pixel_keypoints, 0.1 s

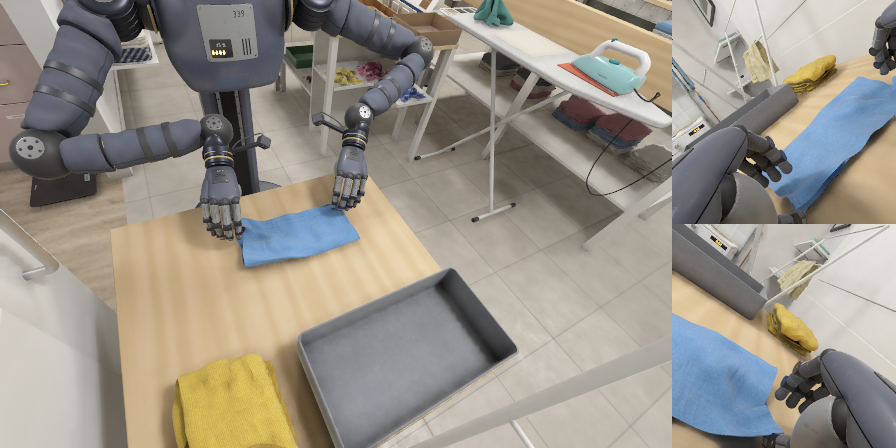R -222 12 678, 0 90 44, 28 42 -86, 31, tips 15 24 124, 21 70 125, 4 70 125, -13 69 122, -28 71 109. L 0 -59 770, -25 88 41, -5 -43 90, 38, tips 15 -20 124, 21 -73 125, 4 -73 125, -13 -73 122, -28 -74 109. Base. Camera 1389, 12 -62 -77

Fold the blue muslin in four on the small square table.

R389426502399498498397511506t500500500i500499500r500500500l500500500 L512393503498457499500467508t499499500i500501500m500500500r500499500l500500500 B500500500
